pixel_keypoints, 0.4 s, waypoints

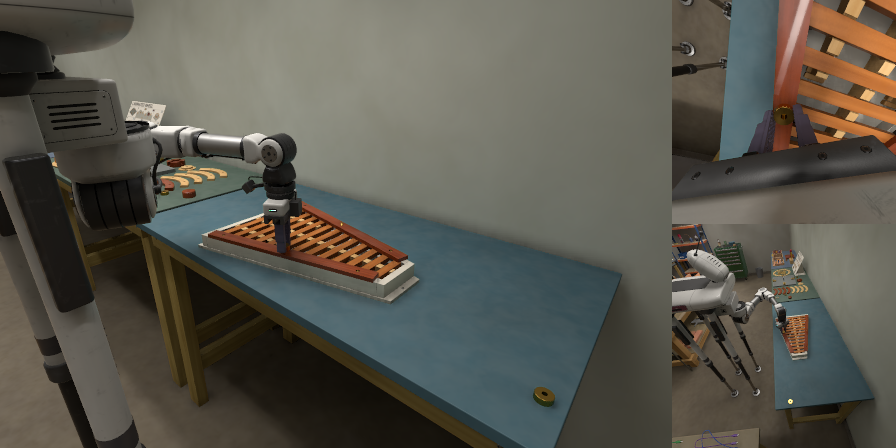R -124 47 911, 1 92 39, 18 -38 91, 26. Base. Camera 468, -1 -92 -39

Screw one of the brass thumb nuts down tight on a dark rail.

R443457500443538493450520507 B500500500
